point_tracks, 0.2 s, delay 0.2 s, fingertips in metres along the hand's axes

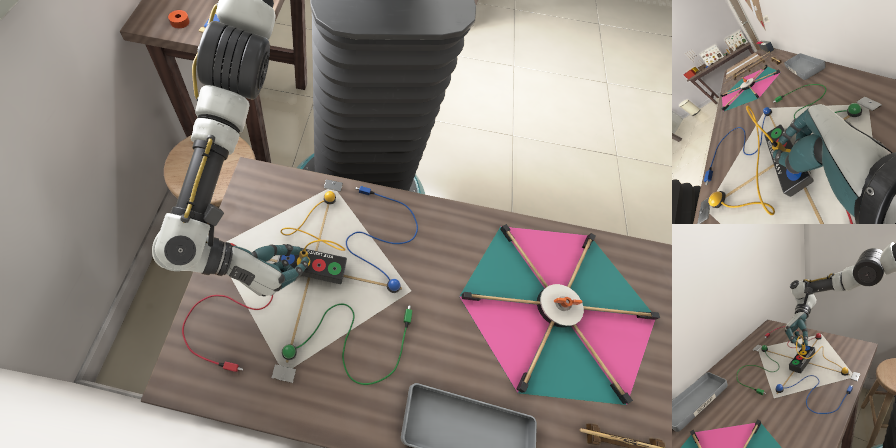R -70 63 771, 65 -23 73, 60 74 -30, 2, tips 15 35 124, 16 59 125, 7 45 66, -10 42 58, -22 41 53. Base. Camera 785, 4 -46 -89
0: (248.0, 276.4, 0.684)
1: (295.0, 251.4, 0.774)
2: (301.6, 260.2, 0.768)
3 thumb: (0.015, 0.035, 0.124)
4 index: (0.016, 0.059, 0.125)
5 middle: (0.007, 0.045, 0.066)
6 ring: (-0.010, 0.042, 0.058)
7 little: (-0.022, 0.041, 0.053)
base: (0.000, 0.000, 0.000)

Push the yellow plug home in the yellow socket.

0: (248.0, 275.2, 0.680)
1: (295.6, 250.6, 0.770)
2: (301.6, 258.6, 0.764)
3 thumb: (0.016, 0.040, 0.123)
4 index: (0.016, 0.054, 0.124)
